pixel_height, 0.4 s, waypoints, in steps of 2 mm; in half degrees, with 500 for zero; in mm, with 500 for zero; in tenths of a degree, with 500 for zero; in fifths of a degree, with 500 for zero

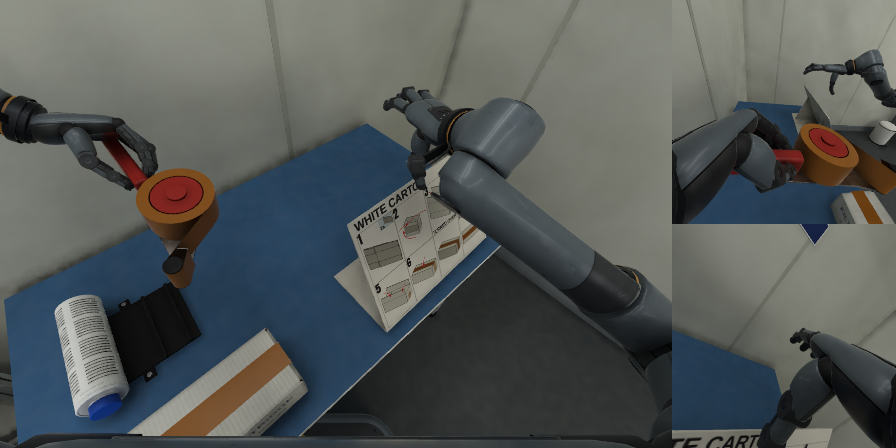R 131 335 451, -10 91 39, -24 -41 88, 96, tips 17 -37 106, 32 130 106, 6 131 107, -20 131 104. L -324 316 350, 54 72 -44, -63 -1 -78, 16, tips 17 -30 123, 25 -62 125, 6 -63 123, -14 -63 121. Base. Head 0 52. Camera 1467, 0 78 62, 100 0 0

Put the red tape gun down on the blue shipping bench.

R404146566t500499499i500500499m500499500r500500500 L177228503500501499484t504467486i498521491m500509496r499504499 B500500500 E500501
